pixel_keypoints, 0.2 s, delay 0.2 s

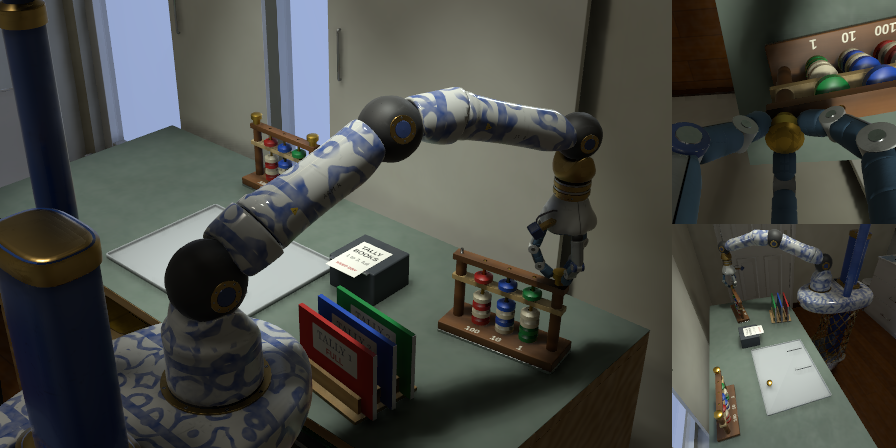R 383 81 1584, 1 87 49, -21 -47 86, 22, tips 0 -19 146, 18 9 146, -16 9 146. Base. Camera 1029, -1 -87 -49

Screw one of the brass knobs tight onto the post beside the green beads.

R730478501719575507727565496t500513494i482492491m515491491 B500500500
